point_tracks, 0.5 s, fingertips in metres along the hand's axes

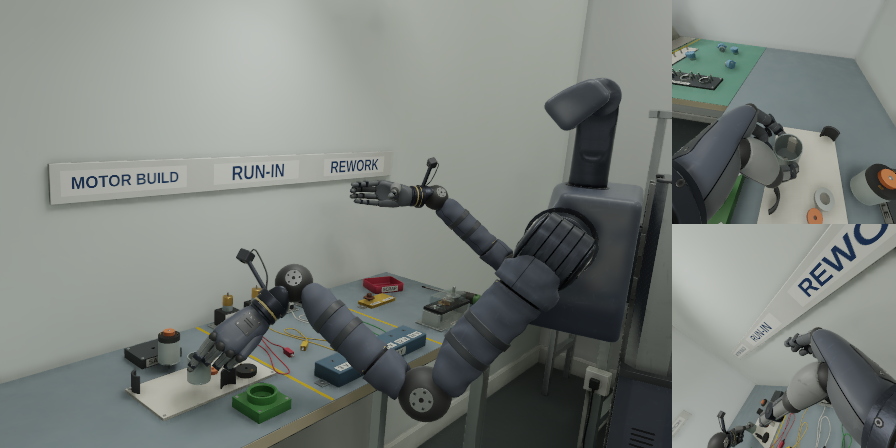R 100 -89 1541, -56 15 -82, -82 -25 51, 96, tips 15 -12 123, 21 106 124, 4 106 125, -13 107 122, -28 104 102. L -249 251 1041, -66 67 34, 30 -18 94, 23, tips 15 -21 124, 16 -73 126, 6 -44 64, -10 -41 57, -22 -41 52. Base. Camera 1374, 6 -98 -21
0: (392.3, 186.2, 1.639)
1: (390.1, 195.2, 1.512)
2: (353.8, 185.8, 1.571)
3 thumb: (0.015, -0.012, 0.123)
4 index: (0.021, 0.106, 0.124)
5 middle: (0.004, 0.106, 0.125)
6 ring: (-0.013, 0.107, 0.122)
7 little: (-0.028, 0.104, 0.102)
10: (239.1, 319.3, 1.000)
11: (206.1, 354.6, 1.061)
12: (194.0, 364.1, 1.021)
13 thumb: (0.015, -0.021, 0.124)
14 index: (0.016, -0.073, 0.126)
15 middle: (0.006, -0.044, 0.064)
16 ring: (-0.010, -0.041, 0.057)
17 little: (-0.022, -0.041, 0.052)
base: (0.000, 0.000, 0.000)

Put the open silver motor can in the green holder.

0: (392.4, 186.2, 1.639)
1: (390.2, 195.2, 1.511)
2: (353.9, 185.8, 1.571)
10: (254.1, 324.4, 0.943)
11: (239.7, 355.6, 1.031)
12: (225.5, 358.9, 1.015)
13 thumb: (0.016, -0.038, 0.120)
14 index: (0.017, -0.056, 0.122)
15 middle: (0.006, -0.045, 0.063)
16 ring: (-0.011, -0.042, 0.056)
17 little: (-0.022, -0.042, 0.050)
